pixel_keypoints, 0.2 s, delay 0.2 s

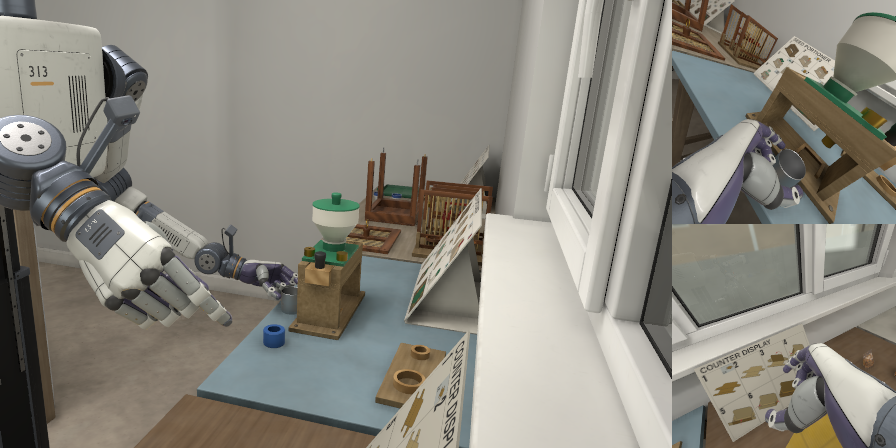R -129 77 545, 58 61 54, 49 26 -83, 40, tips 15 9 124, 15 85 125, 6 44 74, -10 40 66, -22 39 59. L -116 167 1340, 63 56 -53, -72 16 -68, 40, tips 15 -9 124, 15 -84 126, 6 -43 74, -10 -40 65, -21 -39 59. Base. Camera 585, 5 -96 -28

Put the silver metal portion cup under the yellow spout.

R278504500364596497380628504t500500500i500500500m500500500r500500500l500500500 L426556500444603502461595498t500494500i500504500m500500500r500499501l500500500 B500500500
